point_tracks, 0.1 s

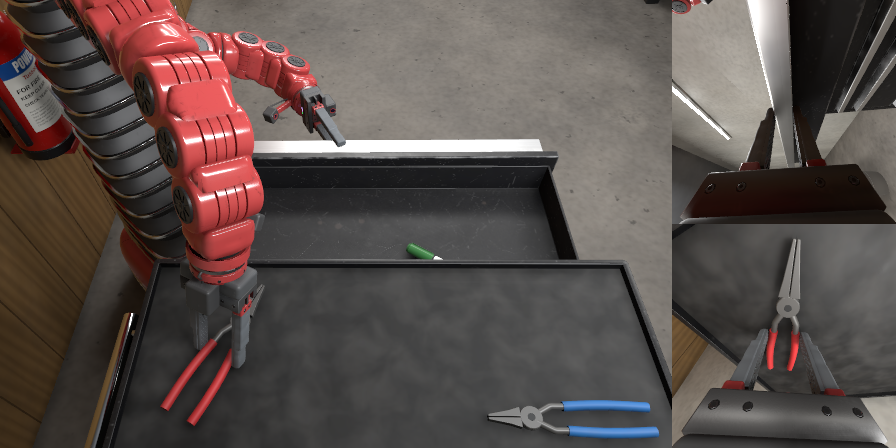R -150 160 668, -12 81 57, 90 34 -29, 47. L 6 -144 970, 43 71 -56, 3 61 79, 24. Camera 745, -3 -61 -79
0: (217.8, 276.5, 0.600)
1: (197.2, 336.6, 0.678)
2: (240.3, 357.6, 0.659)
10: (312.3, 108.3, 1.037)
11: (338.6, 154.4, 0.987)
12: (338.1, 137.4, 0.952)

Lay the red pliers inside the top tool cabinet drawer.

0: (217.0, 276.2, 0.598)
1: (199.4, 338.6, 0.674)
2: (236.3, 356.4, 0.657)
10: (313.4, 107.3, 1.035)
11: (340.0, 148.9, 0.977)
12: (339.8, 141.1, 0.961)
